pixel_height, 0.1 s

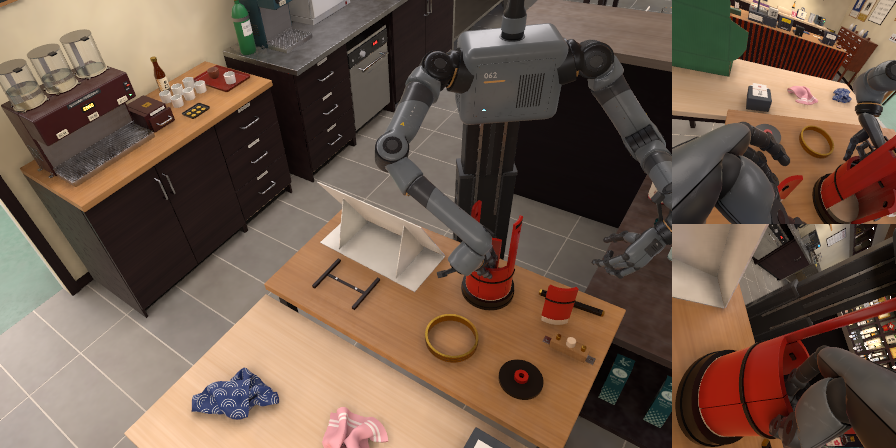R 314 1200 1023, 46 89 -4, 19 -6 98, 4, tips 16 35 123, 24 56 124, 6 55 125, -14 43 57. L 589 1067 947, -54 62 57, 53 -28 80, 41, tips 17 -7 124, 27 -86 125, 6 -43 108, -15 -75 118. Base. Camera 1361, -8 68 73, 99 12 0

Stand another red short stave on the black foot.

R487271159500500500501t500499500i500501500m500501500r500500500 L604250297490520500511t500494500i500503500m500469516r502535448 B500500500
